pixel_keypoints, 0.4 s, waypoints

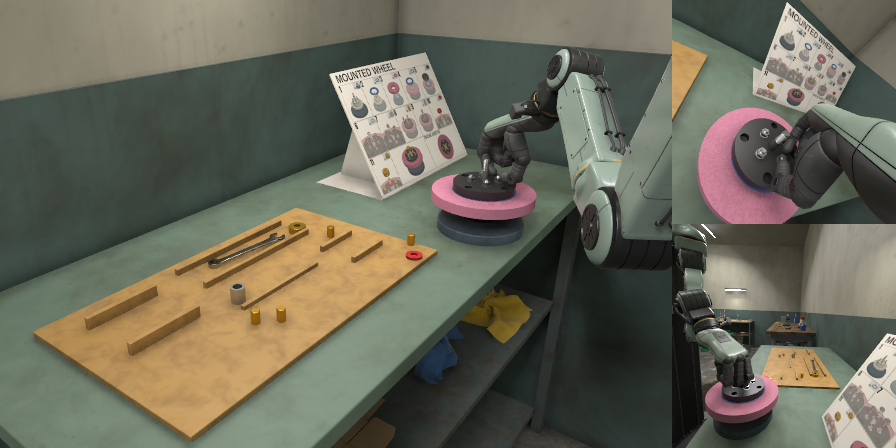R 318 -86 1149, -2 90 44, -38 -41 83, 5, tips 22 39 129, 24 73 131, 8 53 89, -13 49 79. Base. Camera 493, 0 -91 -41

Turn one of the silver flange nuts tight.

R670344500664435502658431498t500505500i500495500m500500500r500500500 B500500500
